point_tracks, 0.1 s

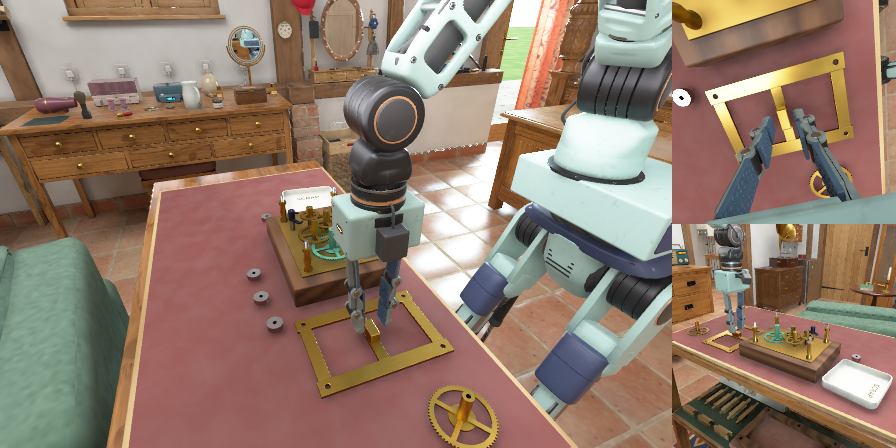R 51 127 500, 1 86 51, 94 -19 29, 30. Base. Camera 428, -1 -86 -52
0: (374.3, 242.1, 0.439)
1: (354.7, 316.5, 0.493)
2: (386.2, 307.3, 0.507)
base: (0.000, 0.000, 0.000)

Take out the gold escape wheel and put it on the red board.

0: (370.2, 210.5, 0.431)
1: (353.0, 290.5, 0.484)
2: (380.5, 280.2, 0.501)
